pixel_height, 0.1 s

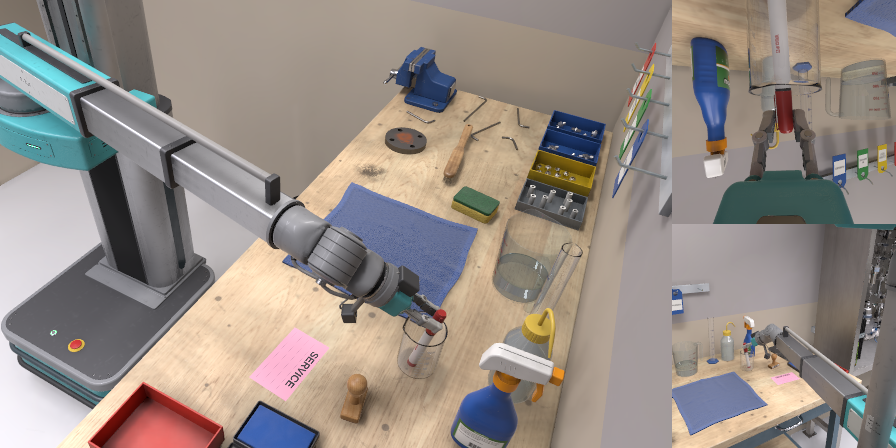R 197 641 529, 82 57 -8, 9 1 100, 19. Camera 767, 4 65 76, 100 -7 0

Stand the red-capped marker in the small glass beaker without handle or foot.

R432316127500500500527
